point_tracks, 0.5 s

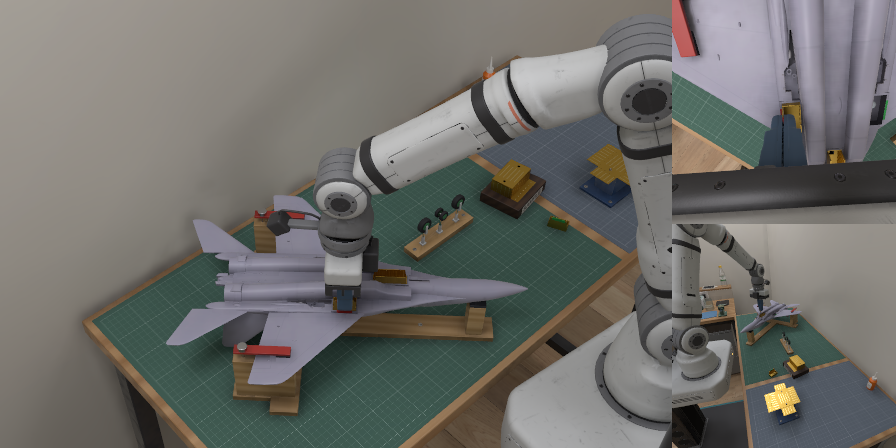R 13 106 1299, 1 70 71, 5 -71 70, 0. Camera 1131, 0 -70 -72
0: (343.7, 240.1, 1.213)
1: (343.6, 304.4, 1.292)
2: (344.2, 293.4, 1.306)

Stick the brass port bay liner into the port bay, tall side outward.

0: (343.4, 245.7, 1.221)
1: (343.3, 309.2, 1.300)
2: (344.0, 298.3, 1.314)
